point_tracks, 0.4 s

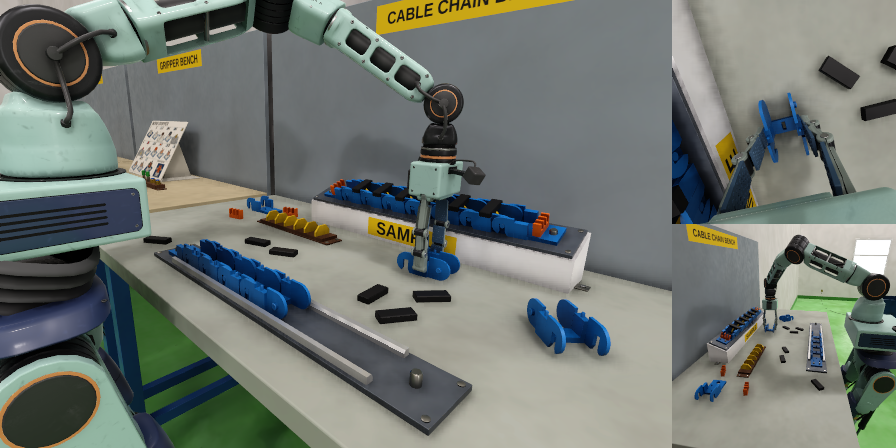R 181 61 735, -2 96 27, -65 19 -74, 57. Base. Camera 282, 2 -96 -26
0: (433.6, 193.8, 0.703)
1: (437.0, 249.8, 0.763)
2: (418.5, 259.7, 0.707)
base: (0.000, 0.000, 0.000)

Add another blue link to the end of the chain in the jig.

0: (423.1, 178.3, 0.669)
1: (426.7, 238.7, 0.725)
2: (408.6, 247.0, 0.676)
